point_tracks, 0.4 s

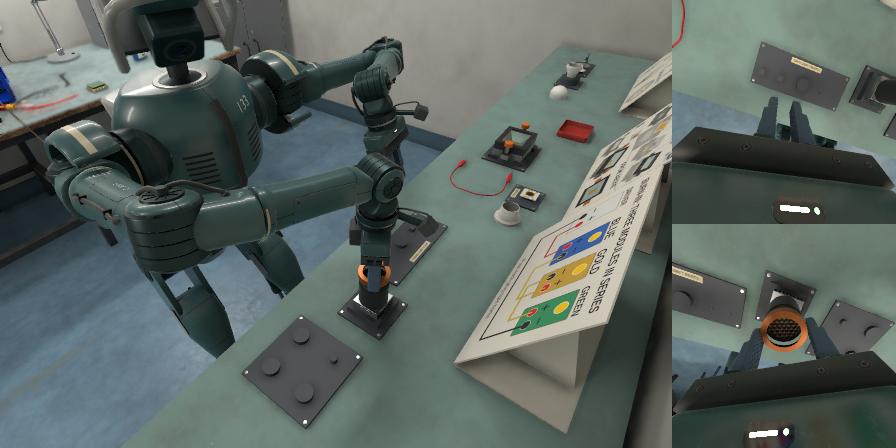R 71 87 734, 3 75 66, -11 66 -75, 59. L 139 -108 894, 32 81 48, -52 58 -63, 18. Base. Camera 671, -3 -75 -66
0: (375.8, 221.0, 0.655)
1: (374.1, 254.7, 0.764)
2: (372.6, 286.5, 0.705)
10: (382.5, 125.4, 0.836)
11: (392.9, 179.3, 0.882)
12: (400.1, 170.7, 0.906)
base: (0.000, 0.000, 0.000)

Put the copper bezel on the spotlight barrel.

0: (375.8, 221.9, 0.655)
1: (374.6, 256.4, 0.761)
2: (373.3, 285.9, 0.707)
